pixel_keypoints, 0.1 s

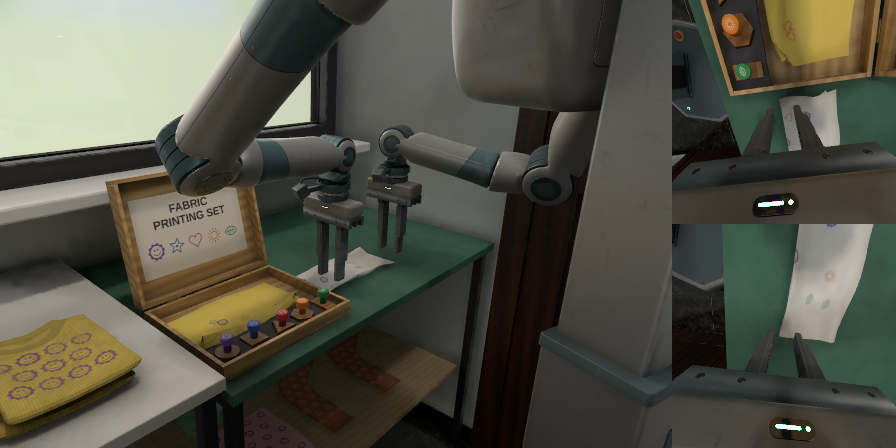R 135 52 1225, -3 94 33, -75 -24 62, 36. L -10 103 1073, -3 94 33, -75 -24 62, 36. Base. Camera 502, 3 -94 -33

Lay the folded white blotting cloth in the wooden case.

R556466502 L496496501 B500500500
